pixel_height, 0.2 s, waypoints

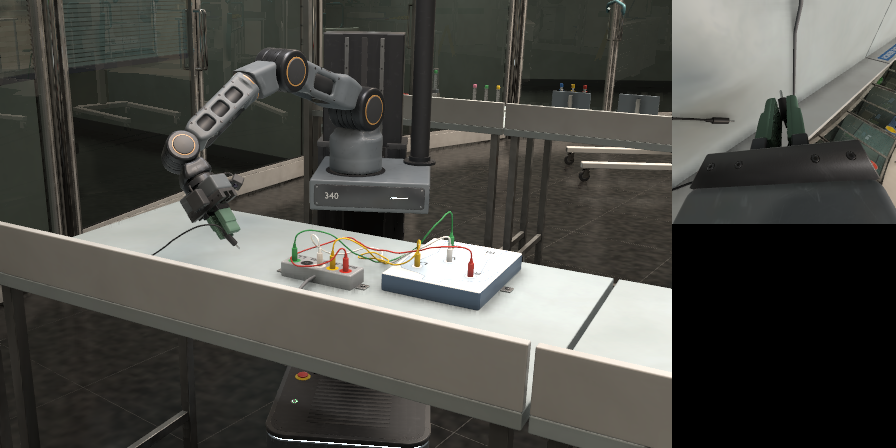R -212 474 1515, 54 75 -38, 72 -64 -26, 11. Base. Camera 598, 0 29 96, 100 -1 0

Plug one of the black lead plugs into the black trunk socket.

R250227124473420527490 B500500500
